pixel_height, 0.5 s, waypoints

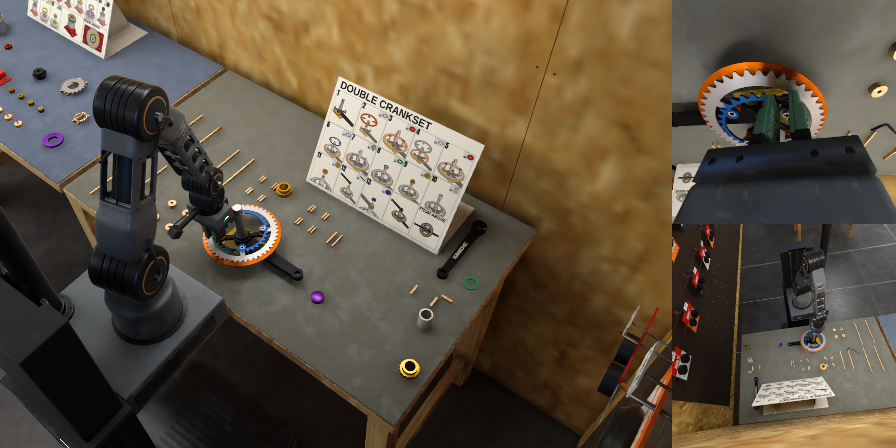R -294 1199 946, 0 100 0, -85 0 53, 14. Base. Camera 1273, 0 78 63, 100 0 0

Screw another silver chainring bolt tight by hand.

R213229074500575500486 B500500500
